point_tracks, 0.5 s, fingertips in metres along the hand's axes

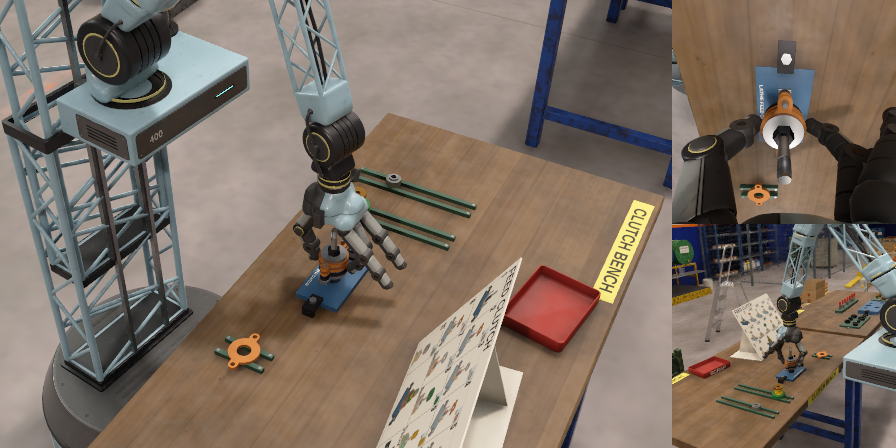R -4 64 1760, 0 77 64, 88 30 -36, 56, tips 0 -42 176, 30 124 157, 0 38 178, -30 125 157. Base. Camera 1256, 1 -76 -65
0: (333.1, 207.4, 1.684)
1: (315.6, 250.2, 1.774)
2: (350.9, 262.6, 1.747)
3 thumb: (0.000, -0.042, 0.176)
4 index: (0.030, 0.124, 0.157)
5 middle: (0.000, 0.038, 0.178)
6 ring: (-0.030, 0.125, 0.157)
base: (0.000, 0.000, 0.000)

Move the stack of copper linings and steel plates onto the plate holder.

0: (333.1, 207.2, 1.683)
1: (319.9, 251.6, 1.770)
2: (346.6, 261.0, 1.749)
3 thumb: (0.000, -0.025, 0.173)
4 index: (0.030, 0.117, 0.163)
5 middle: (0.000, 0.016, 0.172)
6 ring: (-0.030, 0.117, 0.163)
